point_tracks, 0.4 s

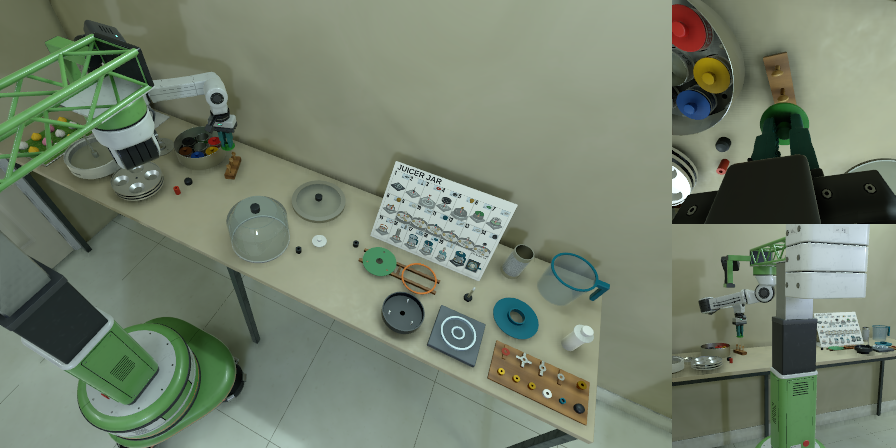R -434 -324 1509, -4 62 78, 99 11 -4, 16. Base. Camera 1977, 4 -61 -79
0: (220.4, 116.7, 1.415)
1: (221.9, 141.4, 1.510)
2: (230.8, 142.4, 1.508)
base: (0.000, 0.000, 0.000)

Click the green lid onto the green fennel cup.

0: (205.9, 107.3, 1.469)
1: (209.2, 131.8, 1.563)
2: (215.7, 132.5, 1.562)
